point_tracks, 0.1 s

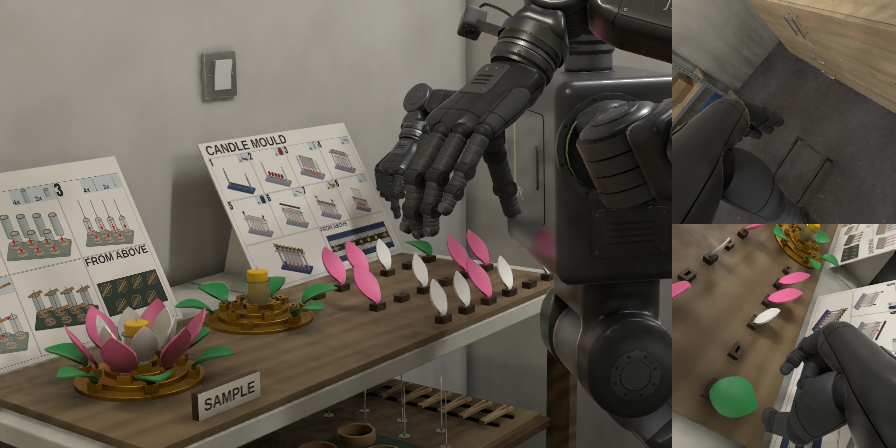R 136 -28 2189, 5 98 17, -63 16 -76, 24, tips 15 20 124, 15 74 125, 7 44 74, -10 40 66, -21 39 60. L 116 -10 1017, 2 98 19, 82 -13 55, 96, tips 15 12 123, 21 -106 124, 4 -106 125, -13 -107 122, -28 -104 102. Base. Camera 504, -3 -98 -19
0: (402.2, 147.4, 2.169)
1: (410.9, 206.9, 2.206)
2: (398.0, 210.2, 2.172)
3: (0.015, 0.020, 0.124)
4: (0.015, 0.074, 0.125)
5: (0.007, 0.044, 0.074)
6: (-0.010, 0.040, 0.066)
7: (-0.021, 0.039, 0.060)
10: (462.2, 79.2, 0.995)
11: (509.4, 204.6, 1.050)
12: (412.3, 220.0, 0.985)
13: (0.015, 0.012, 0.123)
14: (0.021, -0.106, 0.124)
15: (0.004, -0.106, 0.125)
16: (-0.013, -0.107, 0.122)
17: (-0.028, -0.104, 0.102)
base: (0.000, 0.000, 0.000)

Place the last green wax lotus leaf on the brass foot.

0: (404.1, 160.4, 2.179)
1: (412.8, 219.4, 2.216)
2: (399.8, 222.9, 2.183)
3: (0.015, 0.020, 0.125)
6: (-0.010, 0.041, 0.066)
10: (462.0, 79.3, 0.995)
11: (509.3, 204.7, 1.049)
12: (412.2, 220.2, 0.985)
